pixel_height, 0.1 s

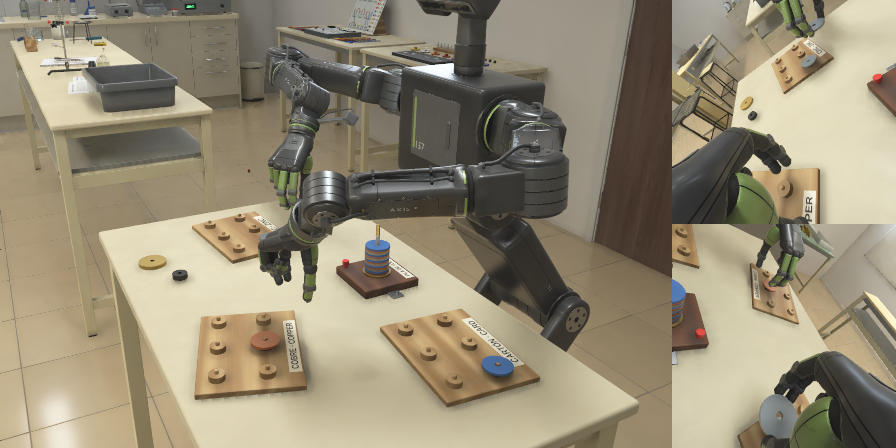R -82 494 1292, -2 100 -2, -39 -3 -92, 42, tips 15 17 124, 24 74 126, 6 74 125, -10 40 63, -22 39 57. L -66 516 958, -1 100 4, 61 4 -79, 55, tips 15 -12 125, 24 -82 125, 6 -82 125, -9 -41 66, -21 -39 60. Base. Camera 605, 0 39 92, 100 0 0

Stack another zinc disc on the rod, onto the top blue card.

R312199126499500499485t500505500i500498500m500498500r500500501l500500500 L275303071500489501499t500500500i500500500m500500500r500500500l500500500 B500500500
